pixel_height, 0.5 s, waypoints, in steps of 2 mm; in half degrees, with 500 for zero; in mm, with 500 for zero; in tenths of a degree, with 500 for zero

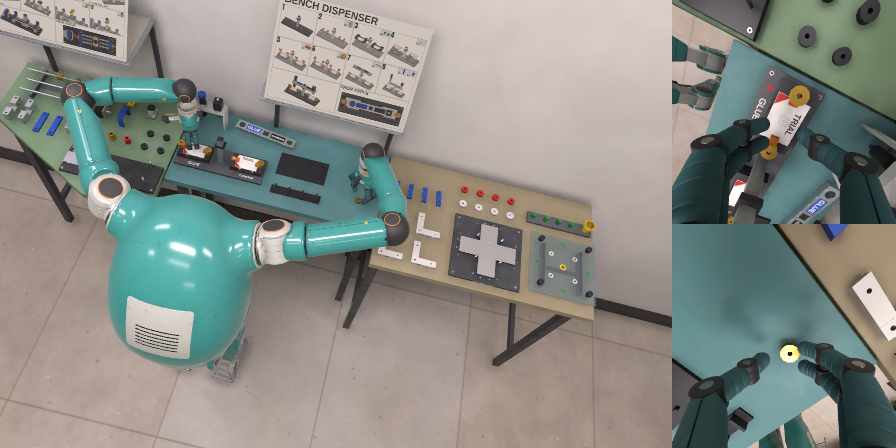R 299 1624 1017, -1 100 0, 62 1 -79, 30, tips 0 -24 145, 12 23 147, -12 23 147. L -274 1573 1152, 2 100 -3, -19 3 98, 30, tips 0 23 145, 12 -23 146, -12 -24 147. Base. Camera 2462, 12 87 48, 99 -13 0

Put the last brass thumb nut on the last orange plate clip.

R359193419500500500501t500501500i500500500m500500500 L179136443497414499501t500501500i500500501m500500500 B500500500
